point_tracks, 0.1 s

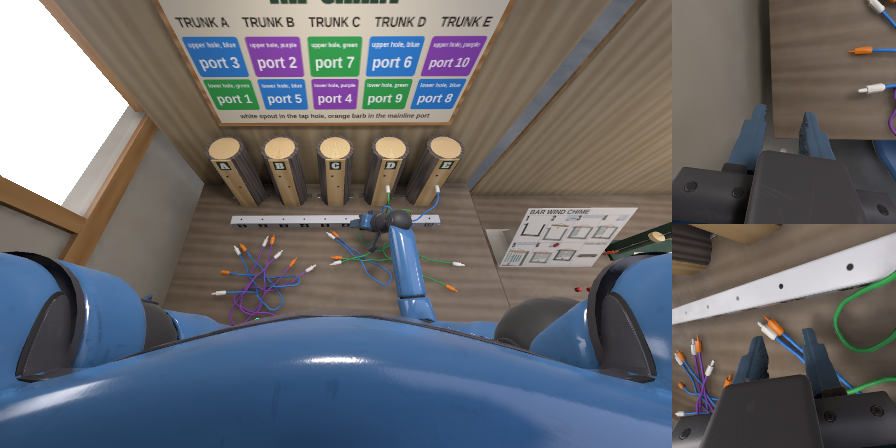R 84 5 871, -46 6 88, 87 22 44, 37. L -548 206 622, -22 -5 97, 92 33 22, 35. Base. Head 0 62. Camera 1738, 0 -47 -88
0: (376.0, 222.6, 0.765)
1: (350.5, 222.8, 0.858)
2: (362.6, 225.9, 0.883)
10: (102.3, 317.1, 0.505)
11: (147.6, 300.0, 0.628)
12: (125.3, 294.8, 0.616)
base: (0.000, 0.000, 0.000)
head: (0.000, 1.081)

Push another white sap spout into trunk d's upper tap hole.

0: (369.8, 221.9, 0.760)
1: (345.2, 224.6, 0.854)
2: (357.8, 224.1, 0.879)
10: (102.3, 317.1, 0.505)
11: (147.6, 300.0, 0.628)
12: (125.3, 294.7, 0.616)
